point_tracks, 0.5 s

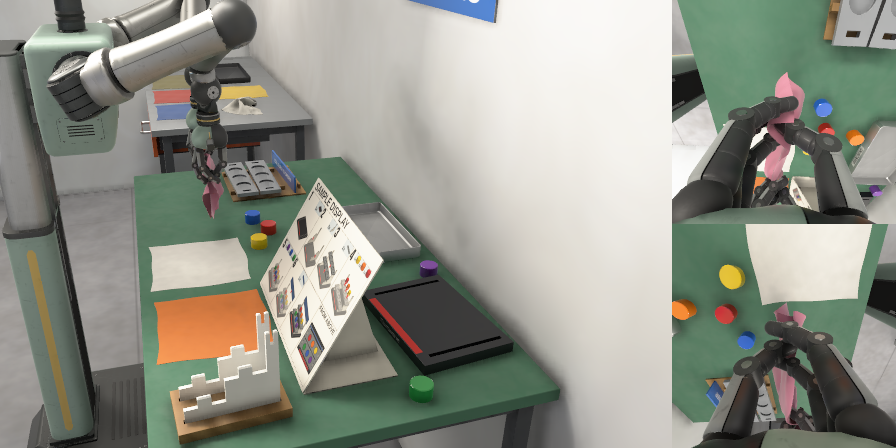R -330 -127 1688, -1 90 43, -96 11 -26, 0, tips 0 7 140, 23 -11 141, 0 20 149, -23 -10 141. L -375 -195 1820, 0 90 43, 96 -12 26, 0, tips 0 -3 140, 23 6 142, 0 -17 148, -23 4 143. Base. Camera 1617, 1 -90 -43
0: (208.4, 132.3, 1.636)
1: (215.5, 175.3, 1.690)
2: (207.9, 176.0, 1.685)
3: (0.000, 0.007, 0.140)
4: (0.023, -0.011, 0.141)
5: (0.000, 0.020, 0.149)
6: (-0.023, -0.010, 0.141)
10: (201.4, 114.7, 1.769)
11: (208.5, 155.1, 1.823)
12: (201.5, 155.7, 1.817)
13: (0.000, -0.003, 0.140)
14: (0.023, 0.006, 0.142)
15: (0.000, -0.017, 0.148)
16: (-0.023, 0.004, 0.143)
base: (0.000, 0.000, 0.000)

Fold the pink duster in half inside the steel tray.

0: (207.8, 132.1, 1.636)
1: (214.9, 175.1, 1.689)
2: (207.4, 175.8, 1.684)
3: (0.000, 0.018, 0.132)
5: (0.000, -0.002, 0.141)
10: (200.8, 114.6, 1.768)
11: (208.0, 155.0, 1.822)
12: (201.0, 155.6, 1.817)
13: (0.000, -0.014, 0.133)
15: (0.000, 0.002, 0.141)
16: (-0.023, 0.006, 0.141)
base: (0.073, -0.096, -0.009)
